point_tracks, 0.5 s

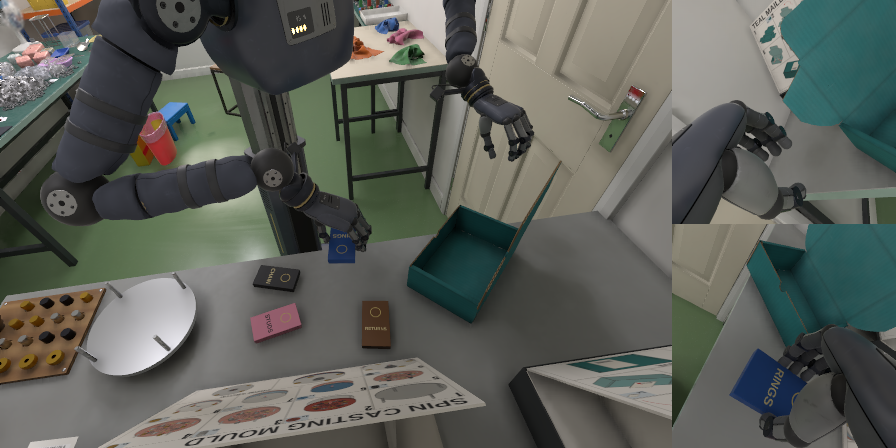R 14 29 693, 9 69 71, 100 -3 -9, 51, tips 15 14 124, 21 80 125, 4 80 125, -13 80 122, -28 90 109. L 388 -163 756, 29 88 38, -41 -24 88, 39, tips 15 -20 124, 21 -74 126, 5 -74 125, -12 -74 121, -27 -77 110. Base. Camera 634, -9 -69 -71
0: (336.5, 193.7, 0.607)
1: (324.9, 236.8, 0.696)
2: (358.2, 235.8, 0.689)
3: (0.015, 0.014, 0.124)
4: (0.021, 0.080, 0.125)
5: (0.004, 0.080, 0.125)
6: (-0.013, 0.080, 0.122)
7: (-0.028, 0.090, 0.109)
10: (496.2, 100.2, 0.710)
11: (490.8, 152.2, 0.782)
12: (512.7, 153.5, 0.730)
13: (0.015, -0.020, 0.124)
14: (0.021, -0.074, 0.126)
15: (0.005, -0.074, 0.125)
16: (-0.012, -0.074, 0.121)
17: (-0.027, -0.077, 0.110)
base: (0.000, 0.000, 0.000)

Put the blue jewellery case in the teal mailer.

0: (401.9, 184.4, 0.591)
1: (385.0, 226.3, 0.686)
2: (412.0, 231.6, 0.669)
3: (0.015, 0.029, 0.122)
4: (0.021, 0.073, 0.124)
5: (0.004, 0.075, 0.124)
6: (-0.012, 0.078, 0.121)
7: (-0.027, 0.090, 0.109)
10: (496.5, 100.2, 0.711)
11: (491.0, 152.3, 0.782)
12: (512.9, 153.6, 0.730)
13: (0.015, -0.020, 0.125)
17: (-0.027, -0.077, 0.109)
